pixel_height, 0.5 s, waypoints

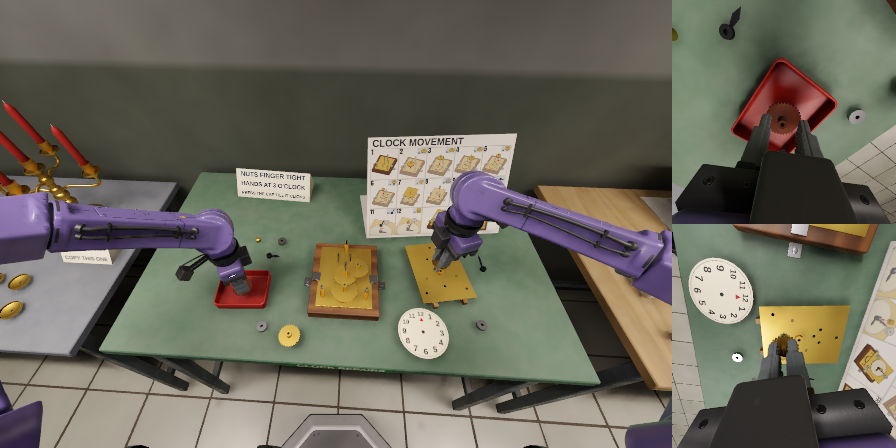R 249 549 351, 0 100 0, -28 0 96, 11. L -244 634 338, 0 100 0, 43 0 -90, 34. Base. Head 0 50. Camera 695, 0 77 64, 100 0 0

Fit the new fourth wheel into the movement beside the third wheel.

R441258147500500500489 L261301080500564500500 B500500500
